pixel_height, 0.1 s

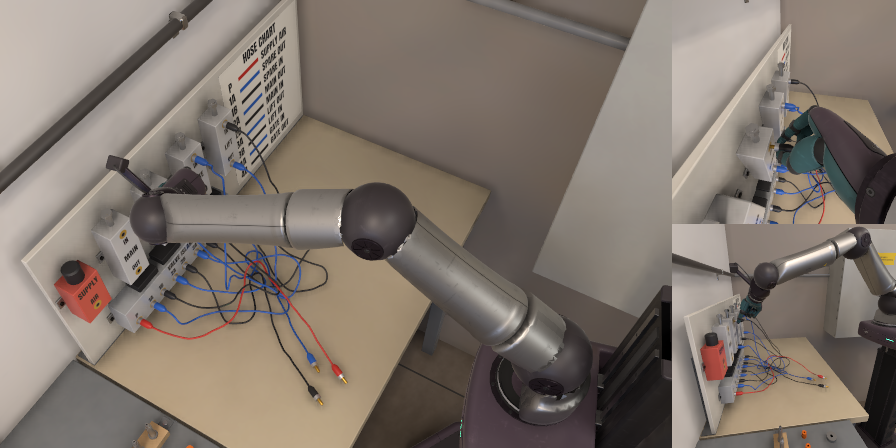R -308 969 779, -46 82 34, 59 0 81, 0, tips 11 37 123, 18 59 126, 7 45 63, -10 43 56, -22 41 51. Base. Camera 1280, 0 80 59, 100 0 0

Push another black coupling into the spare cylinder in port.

R165196310500500500500t512517493i502479491m500500500r500500500l500500500 B500500500
